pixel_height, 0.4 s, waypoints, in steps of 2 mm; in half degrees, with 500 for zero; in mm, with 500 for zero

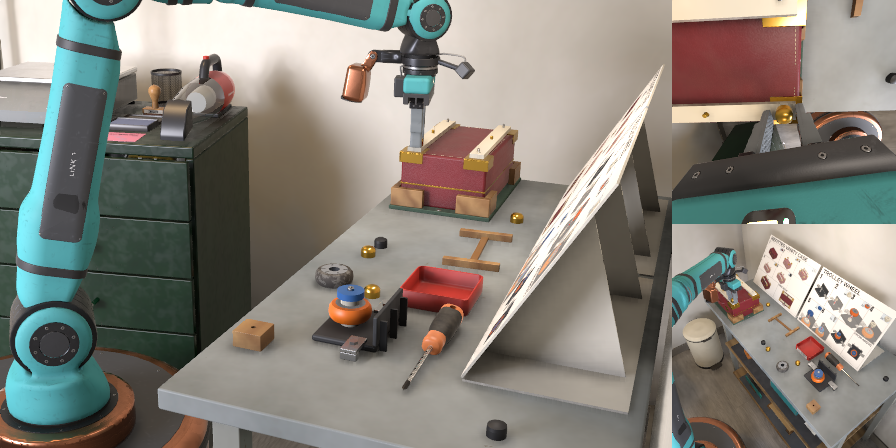R 156 397 1624, 0 100 0, -19 0 -98, 32. Camera 1329, 0 33 94, 100 -1 0

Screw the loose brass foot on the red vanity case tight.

R416137466500500500468
